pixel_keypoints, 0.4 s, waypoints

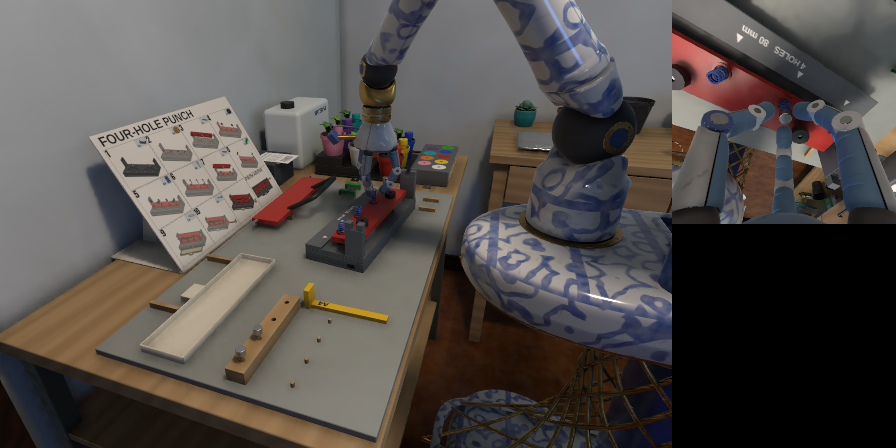R 84 -82 932, 0 90 44, 46 -40 80, 23, tips 0 -19 147, 17 10 146, -17 10 147. Base. Camera 453, -3 -89 -45

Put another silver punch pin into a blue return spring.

R527344420522436425531425427t500500500i500500500m500500500 B500500500
